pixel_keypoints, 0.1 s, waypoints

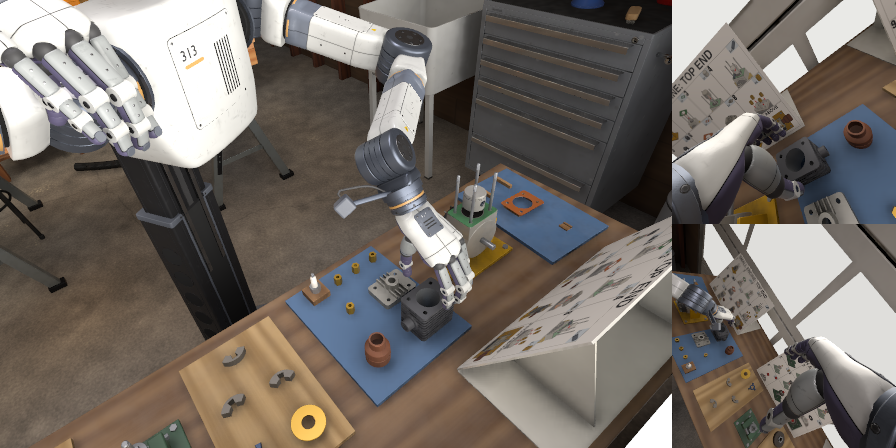R -220 -95 401, 10 74 66, 91 20 -37, 96, tips 15 -12 123, 21 106 124, 4 106 125, -13 107 122, -28 104 102. L 150 100 711, 11 76 65, -62 -45 64, 76, tips 15 -1 125, 21 -92 125, 4 -92 125, -12 -93 122, -28 -94 107. Base. Camera 668, -10 -74 -67

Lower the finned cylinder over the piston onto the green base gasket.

R189136503 L591520505570576504611623508t500500500i500500500m500500500r500500500l500500500 B500500500
